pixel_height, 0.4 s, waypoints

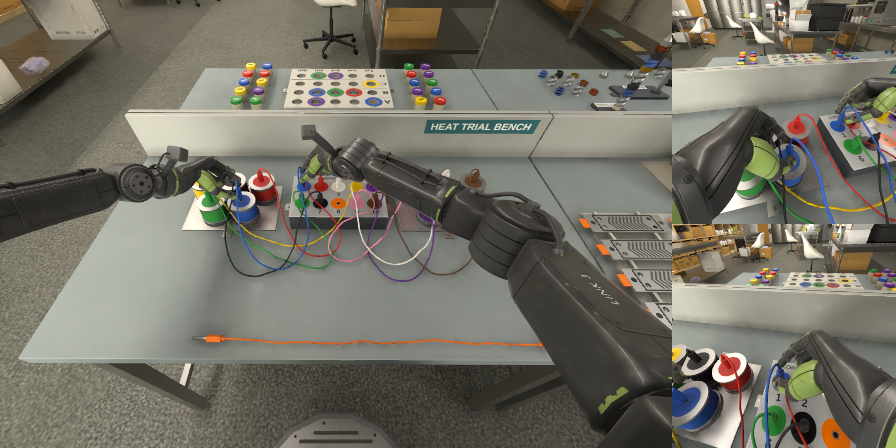R -80 499 576, -62 78 8, 10 -2 99, 6, tips 16 33 124, 19 63 126, 7 45 62, -10 43 56, -22 42 51. L -237 488 513, 61 78 12, 9 8 -99, 12, tips 15 -28 124, 17 -66 125, 6 -44 72, -10 -40 64, -21 -39 58. Base. Head 0 50. Camera 590, 0 77 64, 100 0 0

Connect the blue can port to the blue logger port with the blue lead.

R291172103500500500509t499492500i496505500m500498511r500497508l501498506 L244186116500500500504t500503501i498497500m500500502r500500503l500500503
